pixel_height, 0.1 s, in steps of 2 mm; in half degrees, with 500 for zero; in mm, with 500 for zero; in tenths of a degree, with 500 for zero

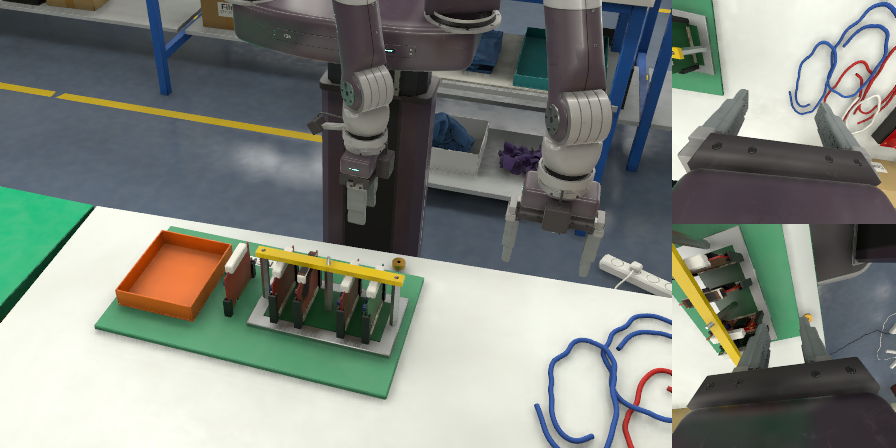R 46 760 1005, -1 100 1, 35 0 94, 42. L 294 688 796, 0 100 0, 96 0 -30, 94. Base. Camera 1678, 0 62 78, 100 0 0

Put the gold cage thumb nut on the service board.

R380210450500550500500 L545256495 B500500500
